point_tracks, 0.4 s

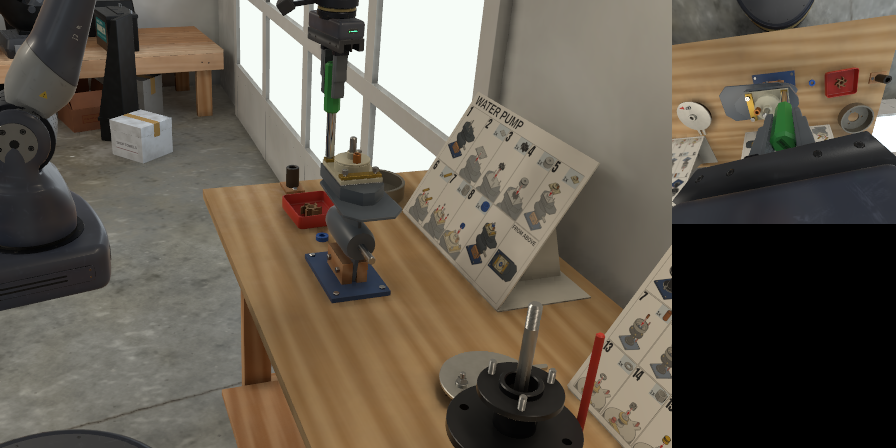R -6 -229 1294, -5 90 43, -48 -40 78, 25. Base. Camera 700, 4 -90 -43
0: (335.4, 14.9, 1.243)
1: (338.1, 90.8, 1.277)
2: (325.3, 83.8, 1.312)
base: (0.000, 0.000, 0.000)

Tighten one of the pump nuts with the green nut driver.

0: (336.1, 11.0, 1.240)
1: (337.9, 84.6, 1.288)
2: (327.1, 82.8, 1.295)
